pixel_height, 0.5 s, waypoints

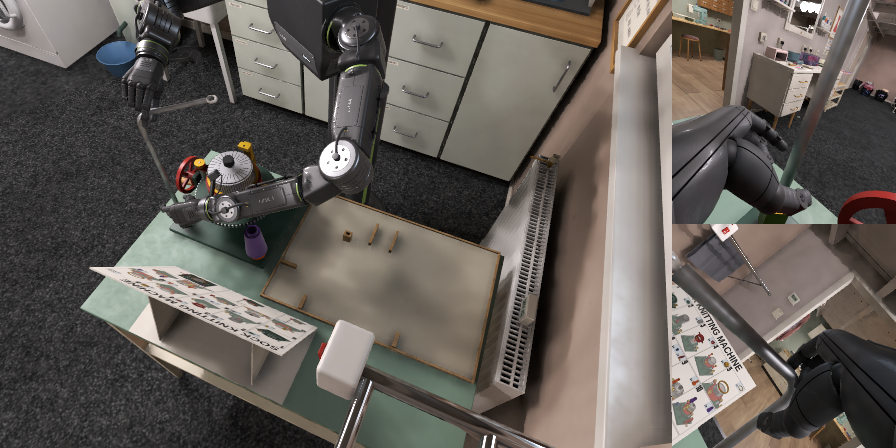R -360 579 631, -17 82 -55, 8 -54 -84, 29, tips 13 11 105, 13 67 106, 5 37 62, -8 33 55, -18 33 50. L -386 852 620, -54 53 66, 80 8 60, 30, tips 13 -10 105, 13 -68 105, 6 -37 62, -8 -34 55, -18 -32 50. Base. Camera 981, 3 83 55, 100 -4 0

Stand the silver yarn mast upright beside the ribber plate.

R148118402500500500499t500501500i500500500m500500499r500500500l500500500 L180206158t500500500i500500500m500500500r500500500l501500499
